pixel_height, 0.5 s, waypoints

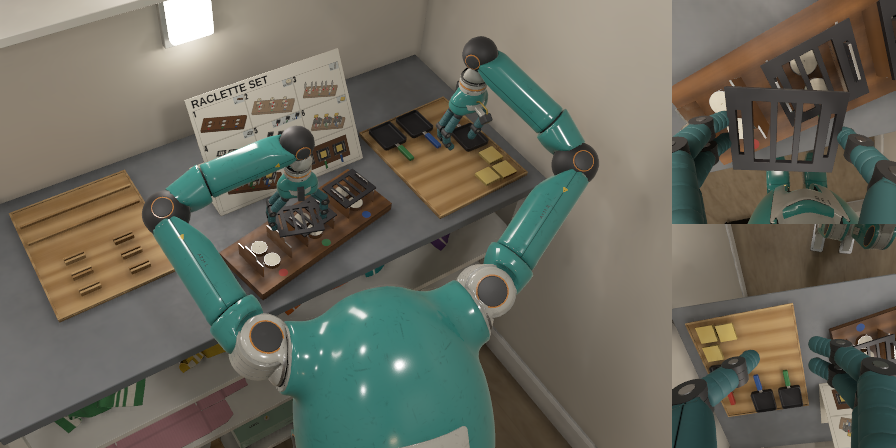R 334 1177 1266, -1 100 0, -90 0 -44, 46, tips 0 -32 145, 12 31 146, -12 31 147. L -33 1305 1121, 1 100 0, 97 -1 24, 98, tips 0 59 146, 12 -56 147, -12 -56 147. Base. Camera 1431, 3 76 65, 100 -4 0

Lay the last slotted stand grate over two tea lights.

R459136254500500500501t500500500i500500500m500500500 L297216126500500500486t500478500i500518500m500517500 B534431666
